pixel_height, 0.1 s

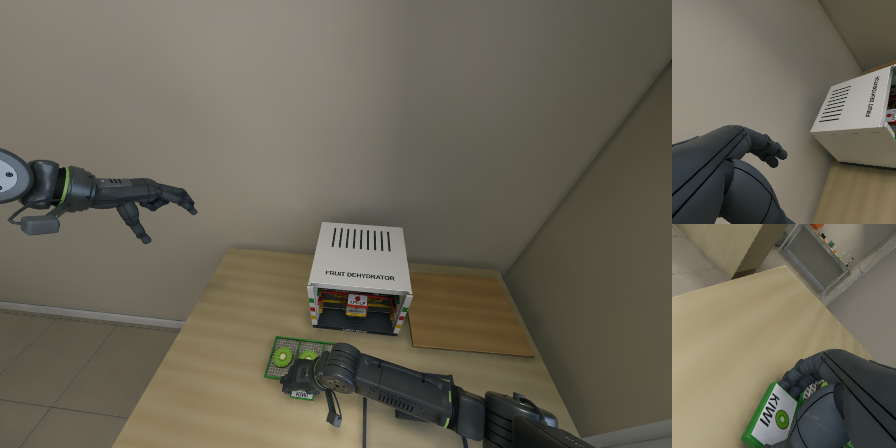R -82 706 171, 0 100 3, -99 0 12, 52, tips 12 6 105, 20 70 105, 5 70 105, -8 33 49, -18 33 44. L -310 297 334, 15 98 15, -68 21 -70, 77, tips 13 6 104, 20 -84 105, 5 -84 105, -8 -33 55, -18 -33 50. Base. Camera 719, 0 67 74, 100 0 0

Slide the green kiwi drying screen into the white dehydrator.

R301387023518499498485t502533493i498481497m499483496r500501499l500501499 L168222422t500501500i500499500m500500500r500500499l500500500 B500500500
